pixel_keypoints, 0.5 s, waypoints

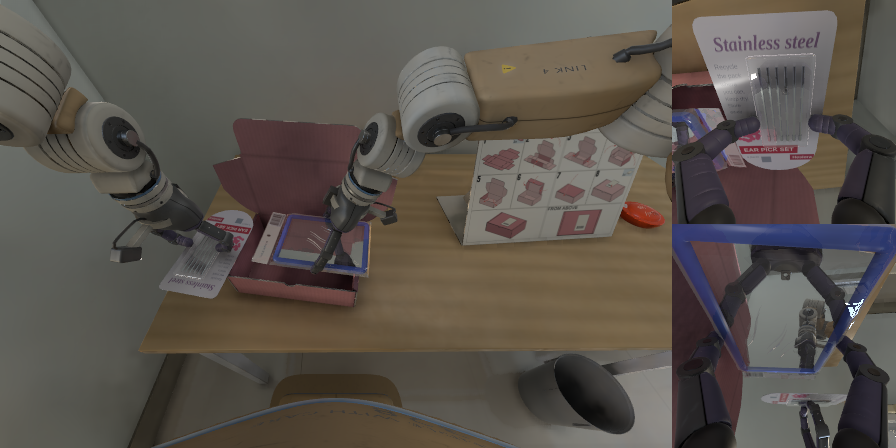R -28 32 463, -42 55 72, -13 75 -65, 119, tips 0 -72 146, 0 64 147. L -241 43 427, 2 54 84, -98 -13 11, 47, tips 0 32 131, 0 -31 132. Base. Head 0 49. Camera 503, 0 -65 -76

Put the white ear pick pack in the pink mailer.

R491469519475489505461562530t500517504i500469502 L329475499358530497383536501t500491496i500514495 E500500
